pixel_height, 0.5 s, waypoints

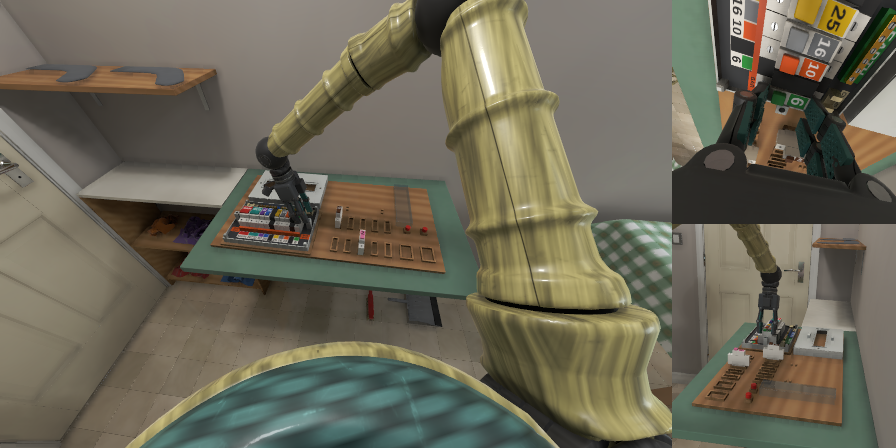R -115 530 565, 27 96 -3, 14 -1 99, 45. Base. Head -12 46. Camera 628, 0 72 70, 100 0 0

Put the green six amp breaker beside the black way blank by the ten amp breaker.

R302213094499500499489 B500500500
